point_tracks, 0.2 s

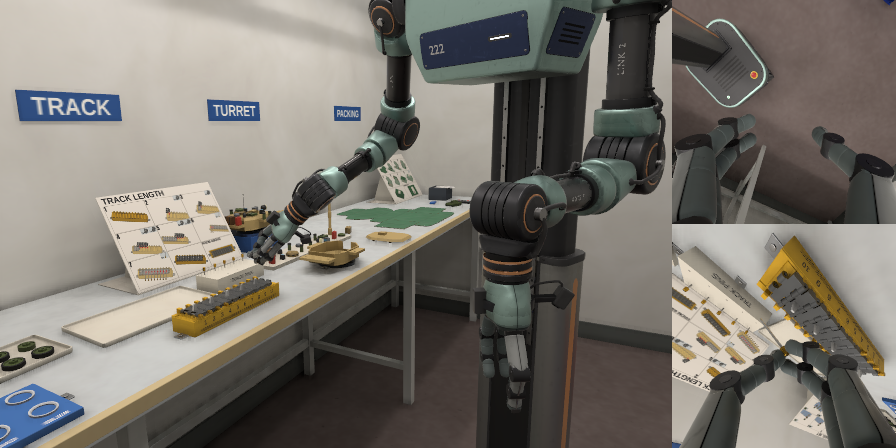R -206 77 1217, -68 64 35, 17 60 -78, 0, tips 0 -7 144, 12 9 147, -12 3 145. L 227 211 639, 6 97 22, -6 22 -97, 62, tips 0 40 146, 12 -39 147, -12 -39 147. Base. Camera 441, -3 -98 -20
0: (284.6, 223.0, 1.175)
1: (254.0, 250.7, 1.225)
2: (254.3, 255.9, 1.209)
3: (0.000, -0.007, 0.144)
4: (0.012, 0.009, 0.147)
5: (-0.012, 0.003, 0.145)
10: (505.7, 296.3, 0.613)
11: (513.6, 398.2, 0.600)
12: (495.9, 365.2, 0.679)
13: (0.000, 0.040, 0.146)
14: (0.012, -0.039, 0.147)
15: (-0.012, -0.039, 0.147)
base: (0.000, 0.000, 0.000)

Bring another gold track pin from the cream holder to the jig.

0: (287.3, 228.5, 1.141)
1: (252.7, 257.3, 1.179)
2: (255.5, 263.4, 1.168)
3: (0.000, -0.002, 0.142)
4: (0.012, 0.002, 0.144)
5: (-0.012, 0.002, 0.144)
10: (505.8, 296.4, 0.613)
11: (513.6, 398.2, 0.600)
12: (495.9, 365.2, 0.679)
14: (0.012, -0.038, 0.147)
15: (-0.012, -0.038, 0.147)
